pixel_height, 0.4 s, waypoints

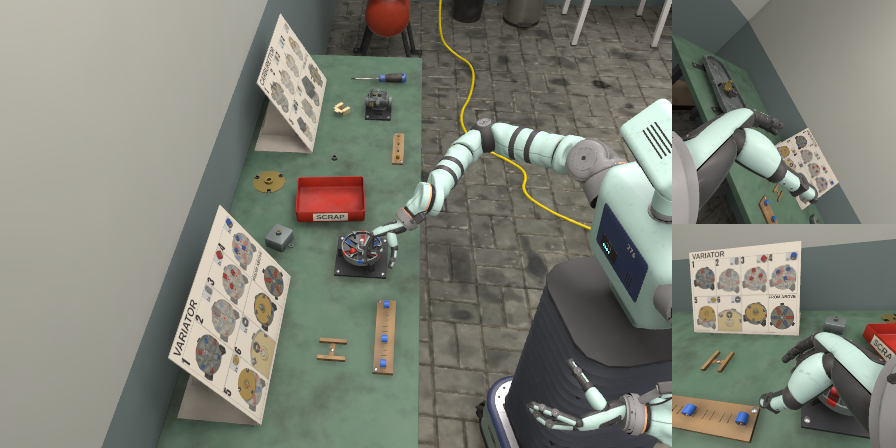R 71 1185 985, -18 68 -71, -95 6 30, 35, tips 12 7 105, 12 72 105, 5 37 62. L 338 943 508, -70 -15 70, 71 -26 65, 81, tips 13 10 103, 18 -89 104, 3 -89 105. Base. Camera 1290, -2 73 69, 100 3 0

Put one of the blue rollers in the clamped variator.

R386287046484477510501t500500500i500500500m500500500 L552385347 B500500500
